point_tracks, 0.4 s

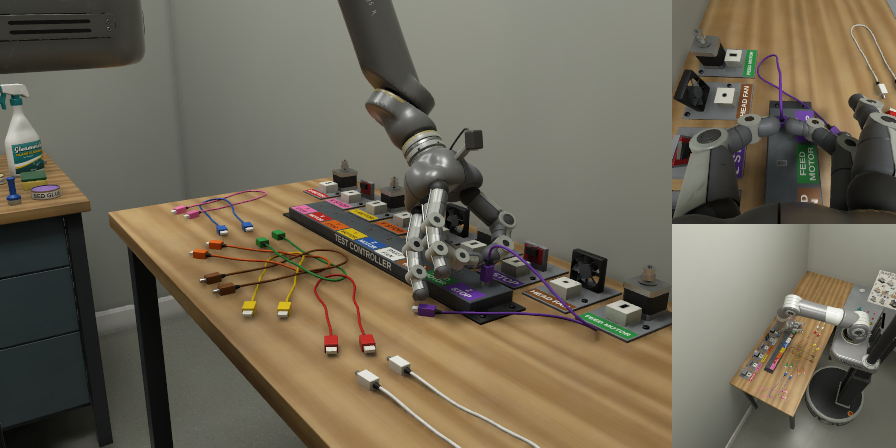R 197 52 869, 37 83 -41, -87 15 -47, 5, tips 0 -17 159, 30 93 176, 0 11 161, -30 93 177. Base. Camera 378, -1 -95 -31
0: (444.0, 188.5, 0.919)
1: (490.2, 260.1, 0.875)
2: (476.0, 263.4, 0.863)
3: (0.000, -0.017, 0.159)
4: (0.030, 0.093, 0.176)
5: (0.000, 0.011, 0.161)
6: (-0.030, 0.093, 0.177)
base: (0.000, 0.000, 0.000)

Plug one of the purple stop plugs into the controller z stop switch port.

0: (439.8, 189.5, 0.915)
1: (487.8, 260.7, 0.874)
2: (476.8, 264.0, 0.864)
3: (0.000, -0.009, 0.154)
4: (0.030, 0.091, 0.178)
5: (0.000, 0.000, 0.155)
6: (-0.030, 0.091, 0.178)
